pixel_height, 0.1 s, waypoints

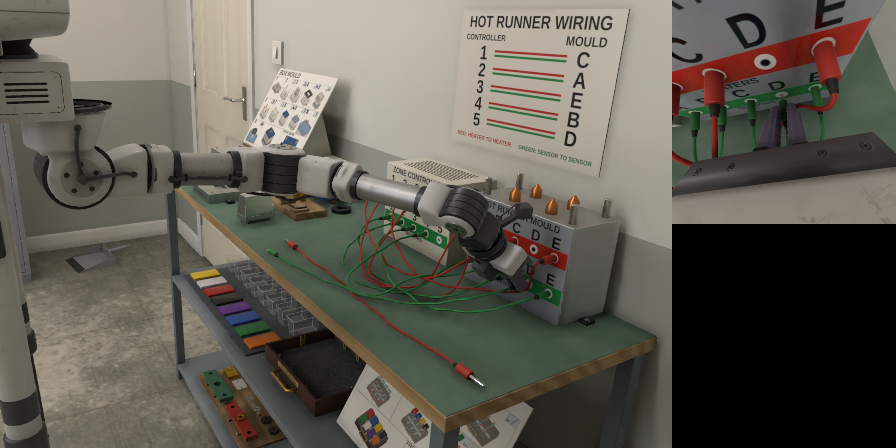R 351 441 989, 59 71 37, 52 1 -86, 10. Base. Camera 505, 1 32 95, 100 -3 0

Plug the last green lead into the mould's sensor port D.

R522281062500500500490 B500500500
